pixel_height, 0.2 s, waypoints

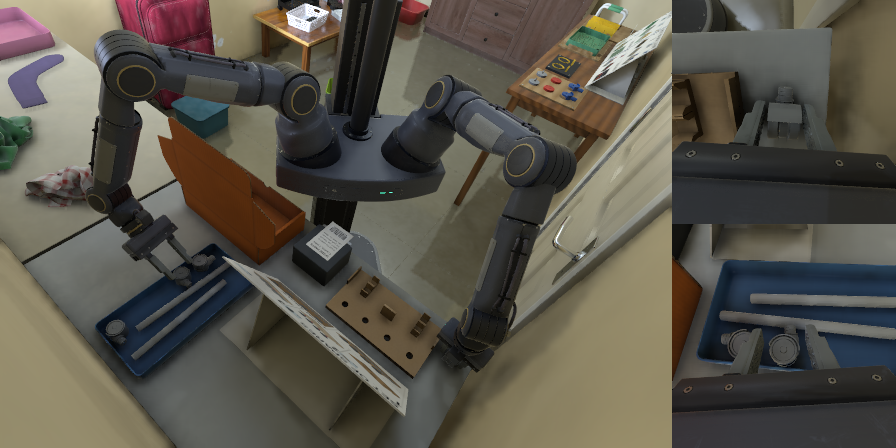R -278 801 500, 64 68 -36, -49 0 -87, 47. L 402 848 334, 13 99 10, 69 -2 -72, 41. Base. Camera 868, 10 76 64, 99 -13 0

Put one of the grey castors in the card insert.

R178266067 L452355020500500500508 B500500500
